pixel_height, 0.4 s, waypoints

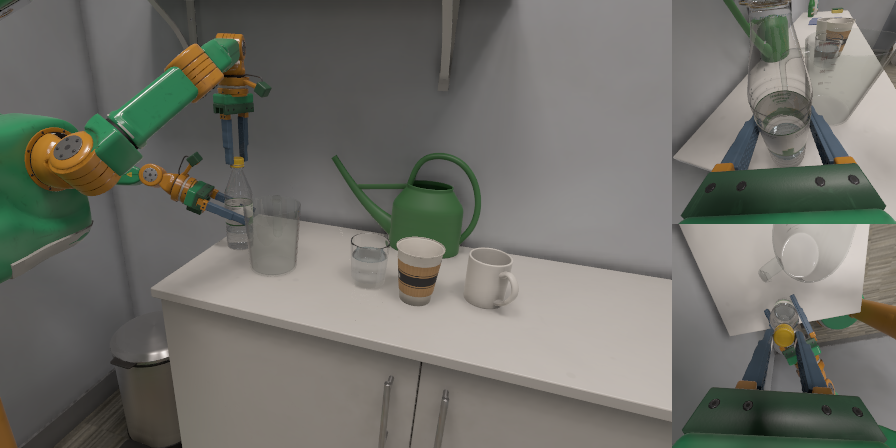R -216 224 928, 0 100 0, -57 0 -82, 31. L -199 361 926, 93 38 -3, -2 -2 -100, 60. Camera 442, 1 38 93, 100 -3 0

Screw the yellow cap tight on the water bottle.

R236156219500515499469 L247214081502499500491
